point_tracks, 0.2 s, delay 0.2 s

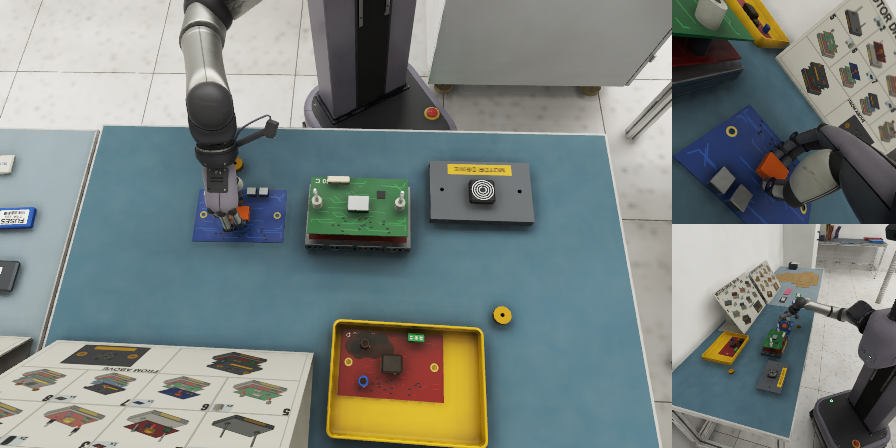R -170 -20 831, 5 36 93, -5 93 -36, 21, tips 13 22 104, 21 55 105, 6 55 105, -8 34 50. Base. Camera 775, -5 -36 -93
0: (218.7, 181.1, 0.720)
1: (238.9, 201.1, 0.839)
2: (235.9, 222.5, 0.824)
3: (0.013, 0.022, 0.104)
4: (0.021, 0.055, 0.105)
5: (0.006, 0.055, 0.105)
6: (-0.008, 0.034, 0.050)
base: (0.000, 0.000, 0.000)

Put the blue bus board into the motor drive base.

0: (209.6, 164.6, 0.672)
1: (231.8, 192.2, 0.788)
2: (229.7, 206.5, 0.779)
3: (0.015, 0.043, 0.097)
4: (0.019, 0.043, 0.101)
5: (0.005, 0.046, 0.101)
6: (-0.008, 0.035, 0.048)
